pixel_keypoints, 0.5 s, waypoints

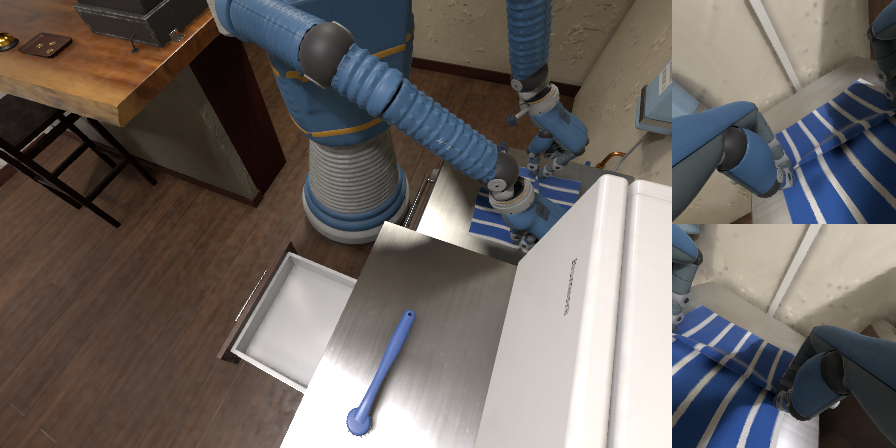R 516 45 880, 14 47 87, 89 32 -32, 0, tips 27 61 198, 30 85 200, 11 70 104, -19 66 93. L 631 -163 986, 10 53 84, -89 -32 31, 0, tips 27 -59 198, 31 -83 200, 11 -71 102, -18 -68 91. Camera 1109, -11 -50 -86

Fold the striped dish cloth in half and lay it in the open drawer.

R706489488678516494697525484t500476500i497527499m500500516r500499513 L721377504698419503705422503t501490498i501510496m500499499r499499499
